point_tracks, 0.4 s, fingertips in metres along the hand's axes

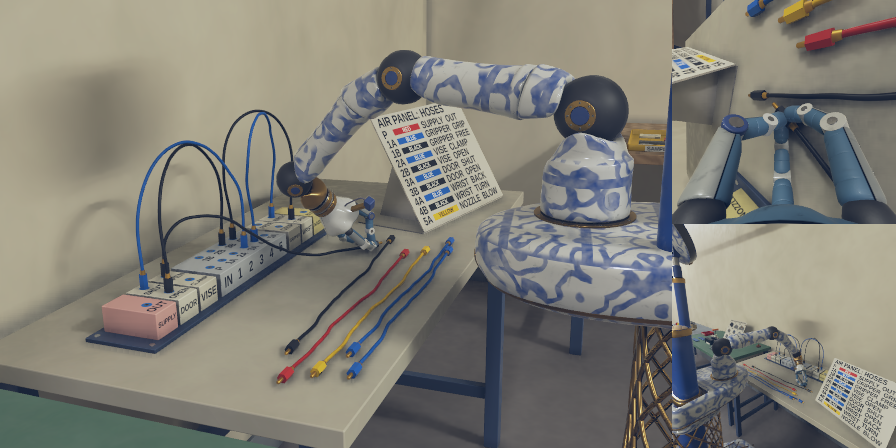R 75 39 1714, 64 52 58, -53 83 -16, 2, tips 0 -5 141, 11 2 144, -11 3 144. Base. Camera 530, -3 -96 -27
0: (334.4, 212.1, 1.645)
1: (371.4, 236.2, 1.716)
2: (366.2, 244.5, 1.712)
3 thumb: (0.000, -0.005, 0.141)
4 index: (0.011, 0.002, 0.144)
5 middle: (-0.011, 0.003, 0.144)
base: (0.000, 0.000, 0.000)

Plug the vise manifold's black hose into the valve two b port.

0: (332.8, 195.5, 1.629)
1: (369.7, 220.1, 1.702)
2: (362.4, 230.6, 1.698)
3 thumb: (0.000, 0.006, 0.134)
4 index: (-0.013, -0.007, 0.127)
5 middle: (0.013, -0.007, 0.127)
